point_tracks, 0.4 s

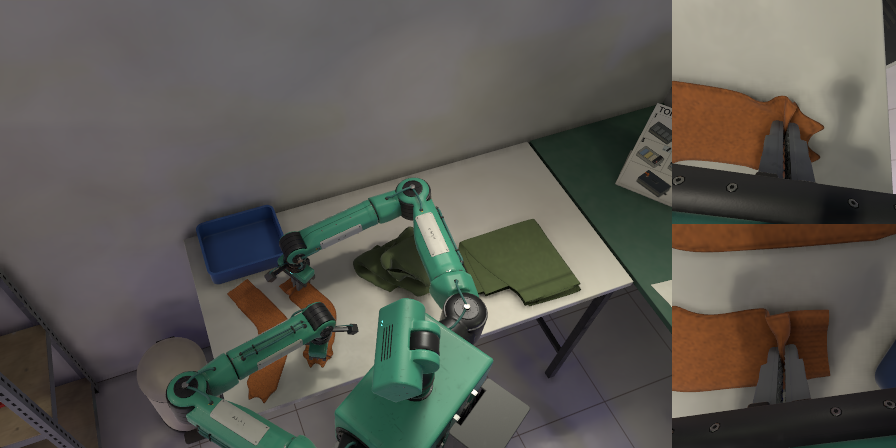R -119 191 1895, 0 59 81, -76 -52 39, 4. L -43 374 1759, 1 59 81, -12 80 -59, 3. Base. Camera 1650, -1 -60 -80
0: (294.7, 263.4, 1.799)
1: (299.8, 286.4, 1.891)
2: (294.1, 282.1, 1.900)
10: (318.7, 333.7, 1.662)
11: (319.5, 356.0, 1.752)
12: (320.5, 348.5, 1.766)
base: (0.000, 0.000, 0.000)

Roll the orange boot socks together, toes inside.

0: (294.3, 262.8, 1.794)
1: (299.6, 285.7, 1.887)
2: (293.8, 281.3, 1.896)
10: (318.5, 332.8, 1.658)
11: (319.3, 355.0, 1.748)
12: (320.3, 347.9, 1.761)
